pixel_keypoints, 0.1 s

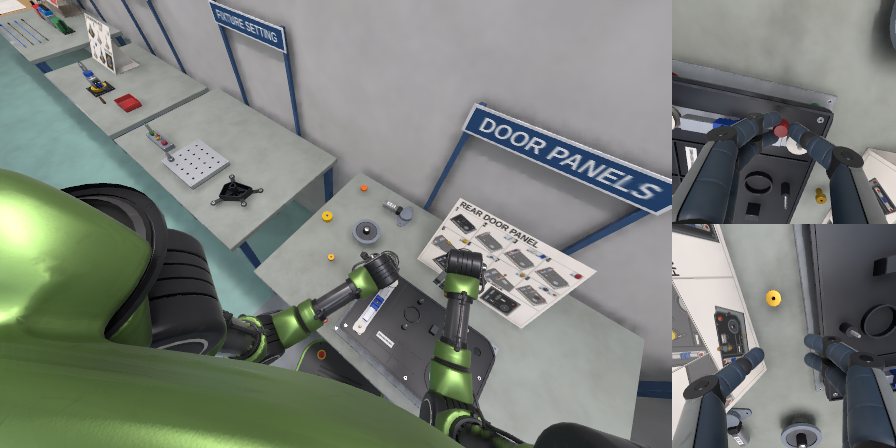R 376 179 827, 0 53 85, -72 59 -36, 43, tips 0 -31 145, 12 30 147, -12 30 146. L 156 190 852, 0 53 85, 54 -71 44, 7, tips 0 12 145, 12 -12 146, -12 -12 146. Base. Camera 930, 0 -53 -85

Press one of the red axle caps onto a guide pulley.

R623556500614566502602587498t500499500i500500500m500500500 L565557493559575491556580497t500491497i500506498m500507497 B500500500
